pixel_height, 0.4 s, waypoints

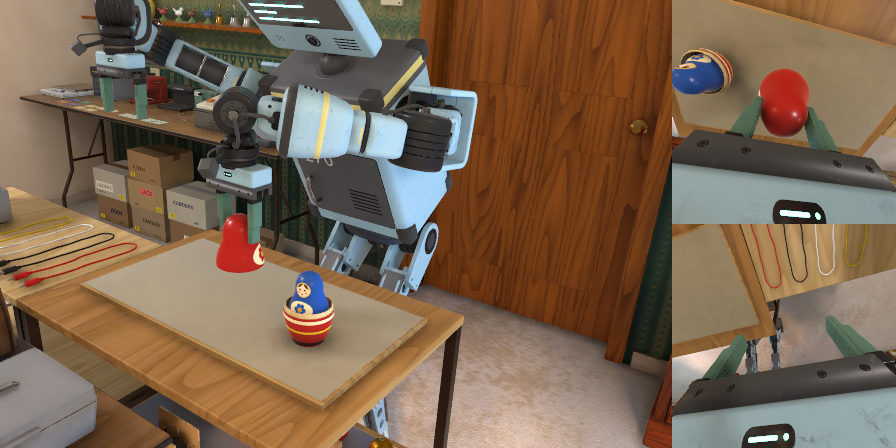R -455 243 1308, 0 100 0, -80 0 61, 110. L -154 381 958, 0 100 0, -80 0 61, 57. Base. Camera 551, 1 35 94, 100 -3 0

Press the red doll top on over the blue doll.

R124109307500500500500 L308224216500500500488 B500500500
